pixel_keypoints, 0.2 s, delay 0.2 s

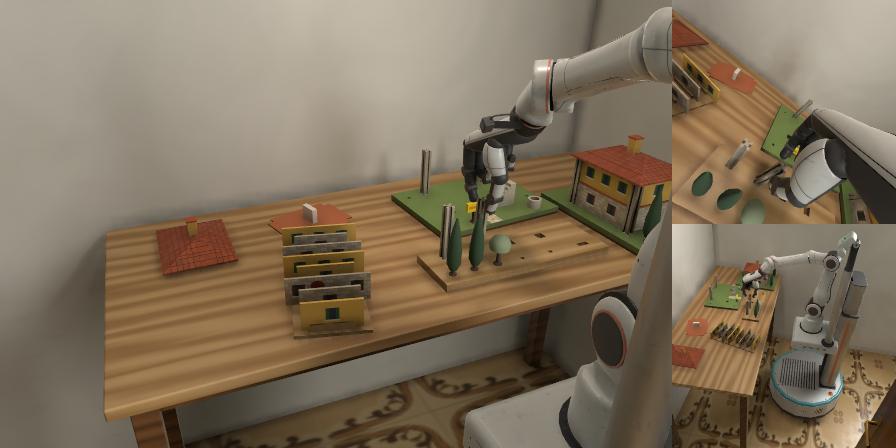R 298 -51 1135, 2 89 46, -34 -43 84, 21, tips 21 37 177, 21 96 178, 9 62 105, -14 57 94, -30 55 84. Base. Camera 621, -3 -89 -46

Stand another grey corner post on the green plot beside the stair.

R650379500648467504639458498t500506500i500495500m500500500r500500500l501500500
